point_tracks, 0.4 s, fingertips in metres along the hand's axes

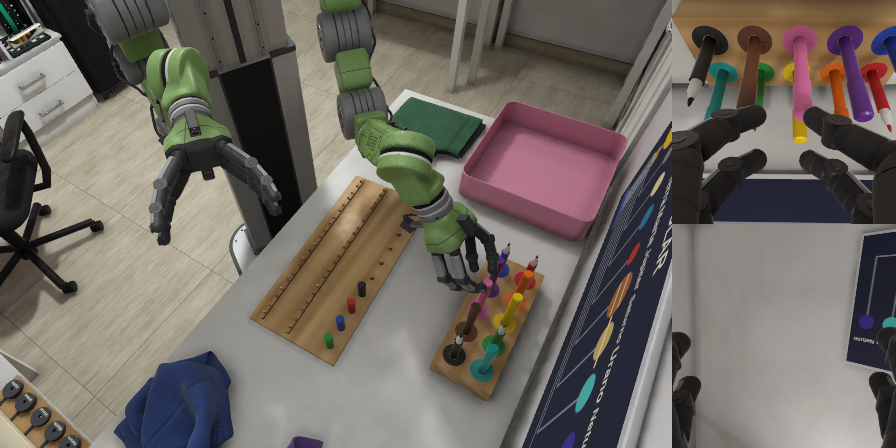R -153 -13 587, 34 85 -41, 93 -26 24, 126, tips 18 -74 147, 18 74 147, -18 74 147, -18 -74 147. L 241 88 776, 55 73 40, 58 -68 45, 25, tips 18 21 146, 18 -21 147, -18 -20 147, -18 20 147. Base. Camera 1634, -7 -60 -80
0: (197.2, 141.7, 0.636)
1: (159.6, 228.2, 0.569)
2: (271.8, 199.1, 0.604)
3 thumb: (0.018, -0.074, 0.147)
4 index: (0.018, 0.074, 0.147)
5 middle: (-0.018, 0.074, 0.147)
6 ring: (-0.018, -0.074, 0.147)
10: (444.2, 223.2, 0.727)
11: (481.3, 264.9, 0.786)
12: (469.8, 284.2, 0.766)
13 thumb: (0.018, 0.021, 0.146)
14 index: (0.018, -0.021, 0.147)
15 middle: (-0.018, -0.020, 0.147)
16 ring: (-0.018, 0.020, 0.147)
base: (0.000, 0.000, 0.000)

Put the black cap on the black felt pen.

0: (197.3, 141.8, 0.636)
1: (159.7, 228.3, 0.570)
2: (271.9, 199.2, 0.605)
10: (386.2, 218.8, 0.793)
11: (422.4, 262.8, 0.846)
12: (406.9, 278.5, 0.829)
13 thumb: (0.018, 0.021, 0.147)
14 index: (0.018, -0.020, 0.147)
15 middle: (-0.018, -0.021, 0.146)
16 ring: (-0.018, 0.019, 0.146)
